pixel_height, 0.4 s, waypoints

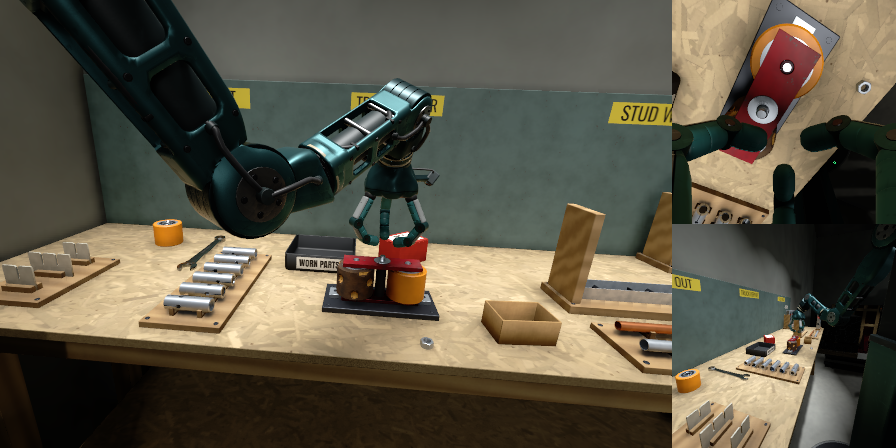R 98 199 561, 0 100 0, -8 0 -100, 31, tips 0 -24 136, 20 12 136, -21 12 136. Base. Camera 335, 1 28 96, 100 -4 0

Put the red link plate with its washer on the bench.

R384243136500500500607t500444517i551529517m449530517 B500500500
